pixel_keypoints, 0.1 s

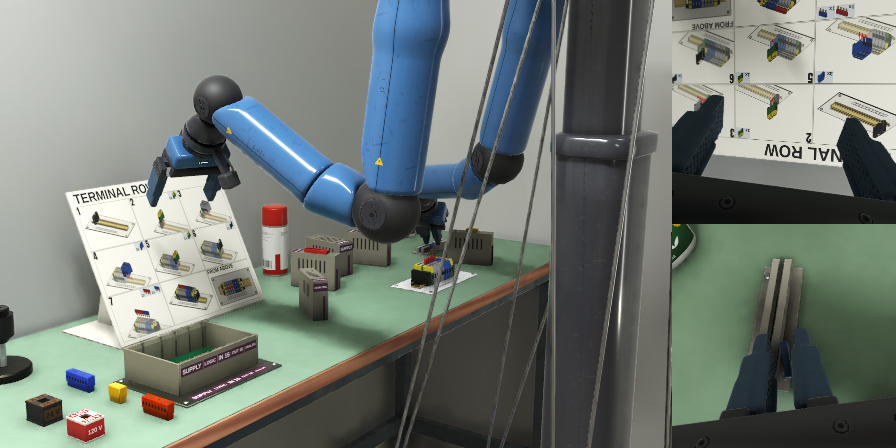R 235 33 2140, 25 56 79, 93 8 -35, 18. L -263 -52 1501, -37 62 69, -83 10 -54, 94. Base. Camera 490, 0 -98 -20

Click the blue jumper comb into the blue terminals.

R586478500 L364382500 B500500500
